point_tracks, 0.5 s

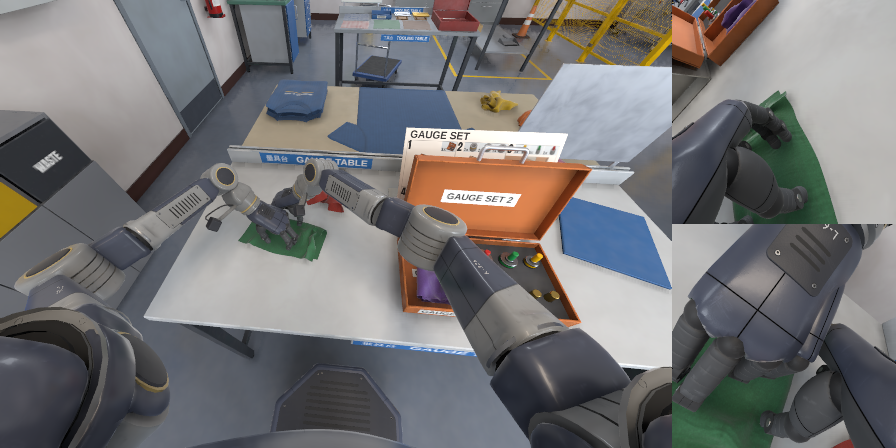R -151 -10 748, 0 61 79, -97 -18 14, 52, tips 15 13 125, 24 81 126, 6 80 125, -10 40 66, -21 39 59. L -171 54 697, 0 61 79, -97 -19 14, 51, tips 15 -14 125, 23 -80 125, 6 -80 125, -10 -40 66, -22 -39 60. Base. Head 5 52. Camera 605, 0 -61 -79
0: (280.9, 193.4, 0.653)
1: (298.5, 222.1, 0.743)
2: (277.1, 217.9, 0.753)
3: (0.015, 0.013, 0.125)
4: (0.024, 0.081, 0.126)
5: (0.006, 0.080, 0.125)
6: (-0.010, 0.040, 0.066)
7: (-0.021, 0.039, 0.059)
10: (268.3, 215.6, 0.602)
11: (266.2, 238.9, 0.702)
12: (288.7, 243.6, 0.692)
13: (0.015, -0.014, 0.125)
14: (0.023, -0.080, 0.125)
15: (0.006, -0.080, 0.125)
16: (-0.010, -0.040, 0.066)
17: (-0.022, -0.039, 0.060)
base: (0.000, 0.000, 0.000)
head: (0.088, 0.908)

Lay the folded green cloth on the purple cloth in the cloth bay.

0: (281.3, 194.0, 0.656)
1: (298.8, 222.6, 0.746)
2: (277.4, 218.4, 0.756)
5: (0.006, 0.081, 0.125)
10: (269.0, 217.0, 0.607)
11: (266.8, 240.0, 0.707)
12: (289.2, 244.7, 0.697)
13: (0.015, -0.013, 0.125)
